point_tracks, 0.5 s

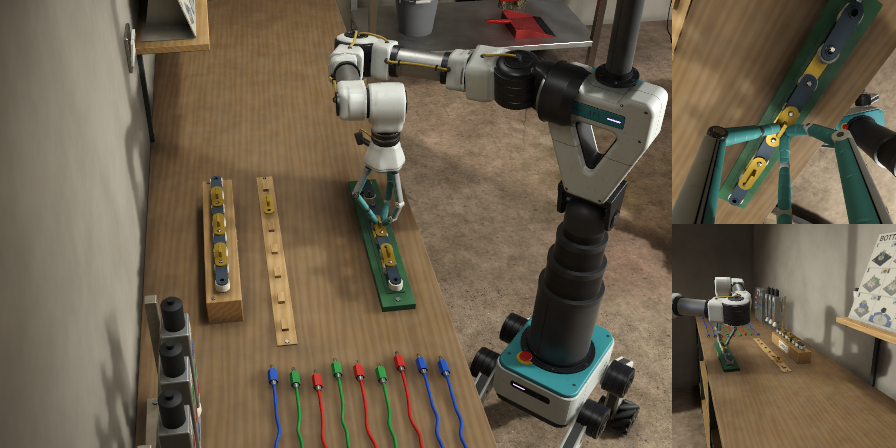R 100 -11 1845, -1 79 61, 99 -9 13, 6, tips 0 -13 198, 6 5 198, -6 5 199. Base. Camera 1185, 0 -79 -61
0: (382.8, 172.8, 1.772)
1: (374.7, 218.6, 1.843)
2: (386.5, 217.5, 1.846)
3: (0.000, -0.013, 0.198)
4: (0.006, 0.005, 0.198)
5: (-0.006, 0.005, 0.199)
base: (0.000, 0.000, 0.000)

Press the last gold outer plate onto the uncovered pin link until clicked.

0: (359.7, 153.4, 1.770)
1: (348.5, 200.4, 1.840)
2: (368.4, 198.5, 1.846)
3: (0.000, -0.019, 0.200)
4: (0.016, 0.009, 0.200)
5: (-0.016, 0.010, 0.199)
